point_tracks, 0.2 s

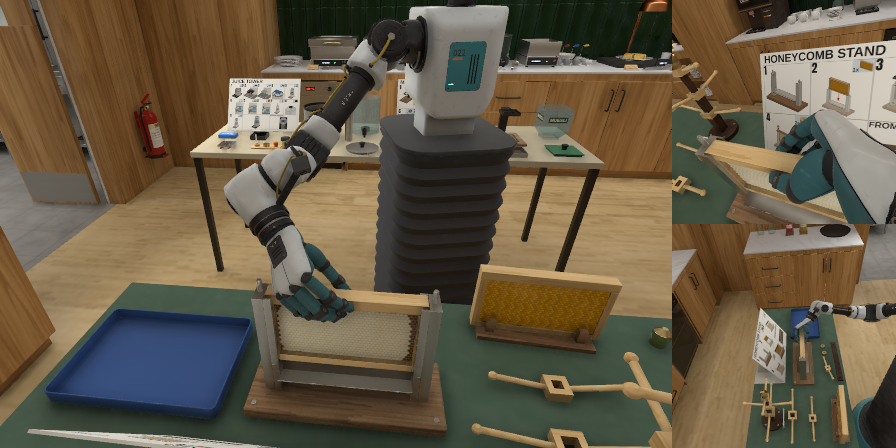R 12 111 571, 75 60 27, -9 50 -86, 19, tips 15 30 124, 20 64 126, 4 64 125, -13 56 121, -28 58 109. Base. Camera 599, -2 -86 -50
0: (279.5, 250.8, 0.538)
1: (344.0, 289.0, 0.588)
2: (342.1, 306.5, 0.554)
3: (0.015, 0.030, 0.124)
4: (0.020, 0.064, 0.126)
5: (0.004, 0.064, 0.125)
6: (-0.013, 0.056, 0.121)
7: (-0.028, 0.058, 0.109)
base: (0.000, 0.000, 0.000)

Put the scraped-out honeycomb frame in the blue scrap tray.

0: (277.9, 233.6, 0.525)
1: (343.7, 277.2, 0.568)
2: (342.4, 287.9, 0.547)
3: (0.018, 0.057, 0.113)
4: (0.020, 0.044, 0.119)
5: (0.005, 0.056, 0.122)
6: (-0.013, 0.053, 0.120)
7: (-0.028, 0.059, 0.109)
